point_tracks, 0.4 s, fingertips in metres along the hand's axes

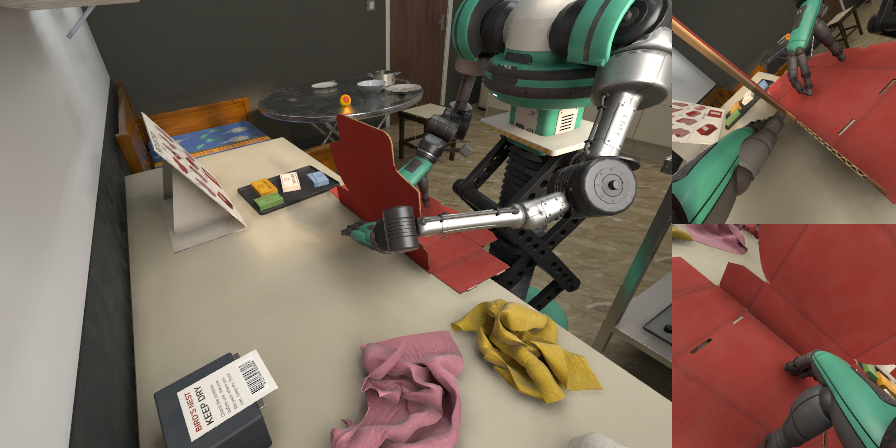R 197 -37 922, 6 84 53, -85 32 -41, 96, tips 15 -13 123, 21 102 125, 5 103 126, -13 107 122, -28 104 102. L 92 82 765, 3 73 68, 30 64 -71, 29, tips 58 -103 74, 27 -140 101, 5 -153 102, -18 -145 98, -40 -123 85. Base. Camera 1298, -8 -84 -54
0: (411.6, 167.2, 0.858)
1: (425.0, 202.6, 0.946)
2: (391.9, 215.7, 0.898)
3 thumb: (0.015, -0.013, 0.123)
4 index: (0.021, 0.102, 0.125)
5 middle: (0.005, 0.103, 0.126)
6 ring: (-0.013, 0.107, 0.122)
7 little: (-0.028, 0.104, 0.102)
10: (380.0, 219.8, 0.683)
11: (381.0, 268.0, 0.747)
12: (372.5, 252.2, 0.782)
13 thumb: (0.058, -0.103, 0.074)
14 index: (0.027, -0.140, 0.101)
15 middle: (0.005, -0.153, 0.102)
16 ring: (-0.018, -0.145, 0.098)
17 little: (-0.040, -0.123, 0.085)
base: (0.000, 0.000, 0.000)

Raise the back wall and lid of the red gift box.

0: (409.3, 171.8, 0.865)
1: (424.3, 205.2, 0.953)
2: (391.2, 219.9, 0.908)
3 thumb: (0.015, -0.013, 0.122)
4 index: (0.021, 0.105, 0.124)
5 middle: (0.002, 0.115, 0.125)
6 ring: (-0.012, 0.106, 0.122)
7 little: (-0.028, 0.105, 0.102)
10: (384.0, 252.5, 0.635)
11: (378.8, 294.9, 0.713)
12: (365.4, 276.6, 0.738)
13 thumb: (0.059, -0.103, 0.074)
14 index: (0.026, -0.143, 0.097)
16 ring: (-0.018, -0.145, 0.097)
